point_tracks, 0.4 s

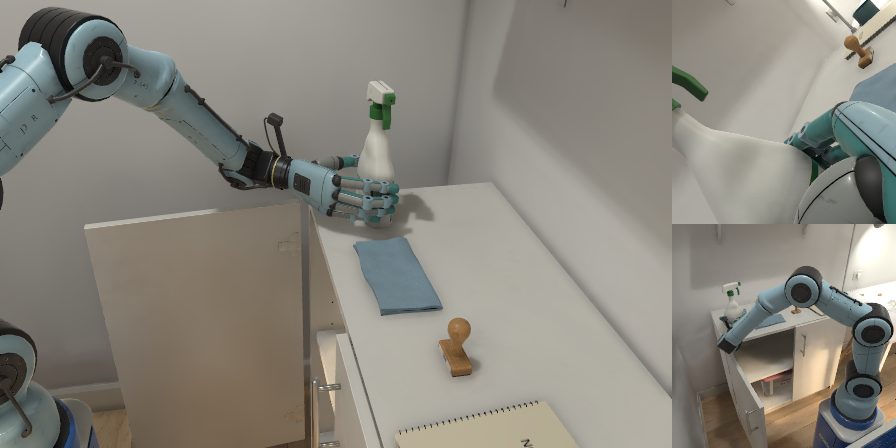R 76 -91 1197, 94 -8 32, 32 51 -80, 114, tips 18 -13 146, 26 124 148, 4 124 149, -15 125 145, -33 123 122. Camera 992, 1 -85 -53
0: (314.6, 178.7, 1.159)
1: (362.7, 159.6, 1.251)
2: (389.2, 191.3, 1.144)
3: (0.018, -0.013, 0.146)
4: (0.026, 0.124, 0.148)
5: (0.004, 0.124, 0.149)
6: (-0.015, 0.125, 0.145)
7: (-0.033, 0.123, 0.122)

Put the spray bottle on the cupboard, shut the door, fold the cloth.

0: (281.4, 176.5, 1.134)
1: (332.9, 157.1, 1.227)
2: (357.2, 189.4, 1.119)
4: (0.025, 0.124, 0.148)
5: (0.004, 0.125, 0.149)
6: (-0.015, 0.124, 0.145)
7: (-0.033, 0.124, 0.122)
